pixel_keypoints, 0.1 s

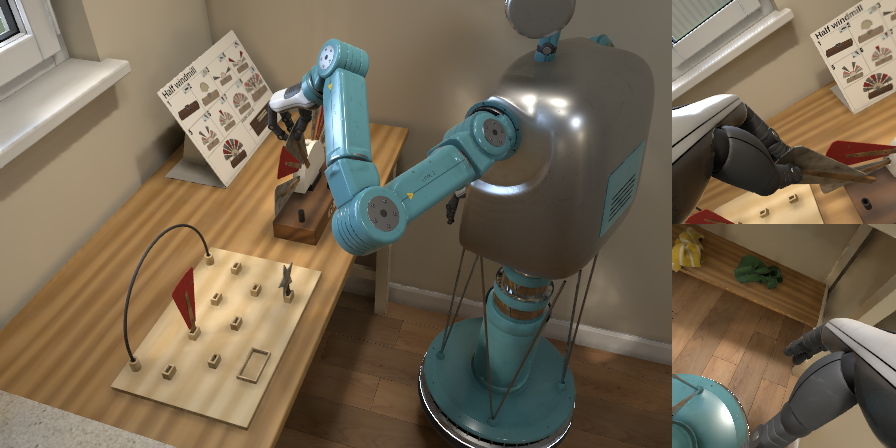R 382 -10 1608, 15 94 30, -84 -4 54, 96, tips 15 -12 123, 21 106 124, 4 106 125. L -86 -181 1131, 0 61 79, 98 17 -14, 0, tips 14 -39 124, 20 -48 125, 4 -53 124. Base. Camera 1736, -2 -76 -65

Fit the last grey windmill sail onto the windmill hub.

R629433500 L451266538459341533450339533t503482494i500508496m500503499 B500500500
